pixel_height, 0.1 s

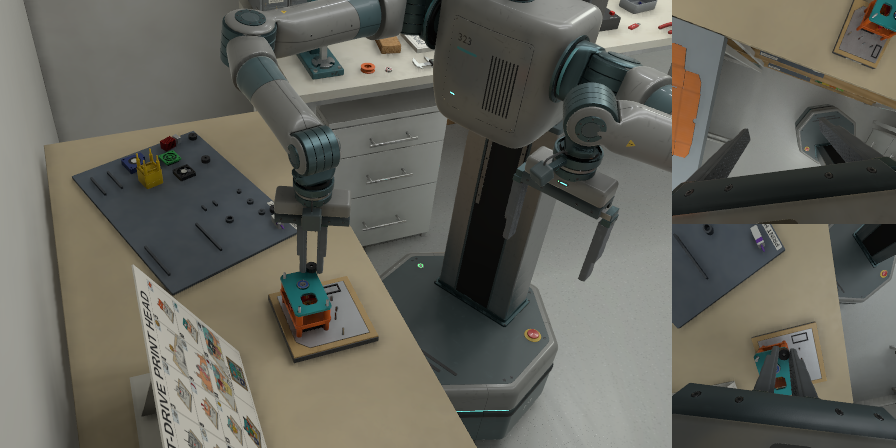R -7 941 962, 0 100 1, 100 0 -4, 19. L 375 792 859, 0 100 0, -74 0 67, 128. Base. Camera 1043, 3 66 75, 100 -4 0

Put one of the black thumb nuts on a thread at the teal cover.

R310264100500572500481 L546249251500500500500 B500500500
